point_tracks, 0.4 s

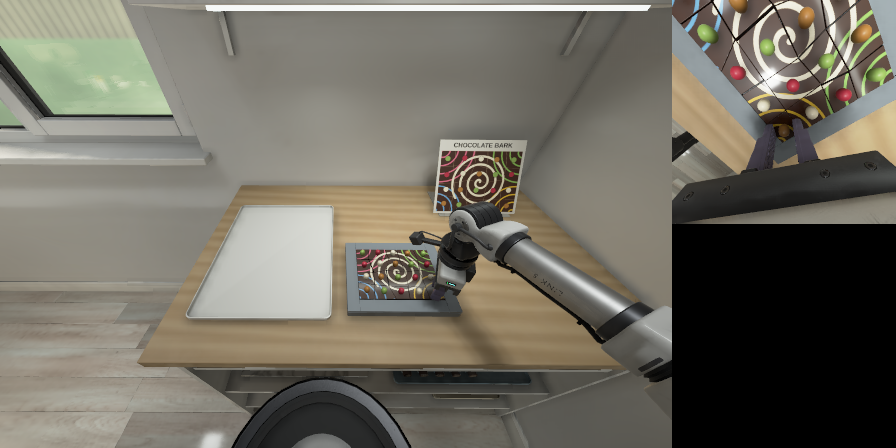R 248 162 552, 0 74 67, 38 -62 69, 25. Base. Head -8 42. Camera 534, 0 -74 -67
0: (453.1, 257.9, 0.471)
1: (435.0, 296.7, 0.536)
2: (436.4, 281.7, 0.567)
base: (0.000, 0.000, 0.000)
head: (-0.142, 0.733)

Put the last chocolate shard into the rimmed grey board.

0: (455.8, 252.9, 0.461)
1: (437.0, 293.1, 0.526)
2: (438.3, 278.0, 0.557)
